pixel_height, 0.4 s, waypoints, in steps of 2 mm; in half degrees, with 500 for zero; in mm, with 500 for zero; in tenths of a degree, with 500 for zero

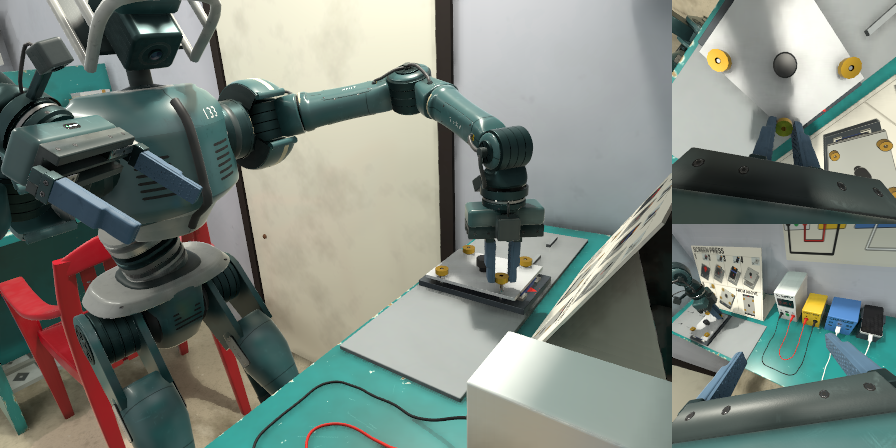R -184 122 421, 79 59 -15, -16 -4 -99, 110. L 236 367 675, 0 100 0, 99 0 -13, 22. Base. Camera 1234, -4 35 94, 99 10 0

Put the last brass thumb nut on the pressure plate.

R159206556 L501278429500502500490 B500500500
